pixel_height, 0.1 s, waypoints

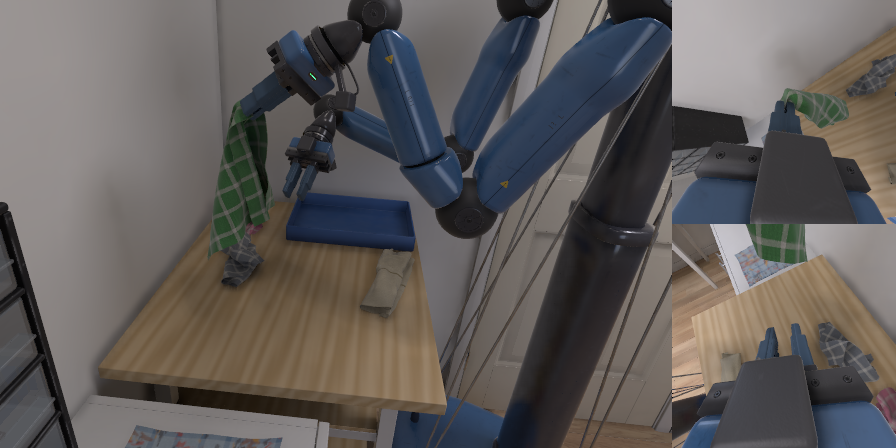R -65 360 878, -29 63 -72, -93 0 37, 22. L -120 147 687, -78 62 6, 52 59 62, 2. Base. Camera 583, 3 44 90, 100 -6 0

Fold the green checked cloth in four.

R295196211498502502500 L251113425522481491498 B500500500
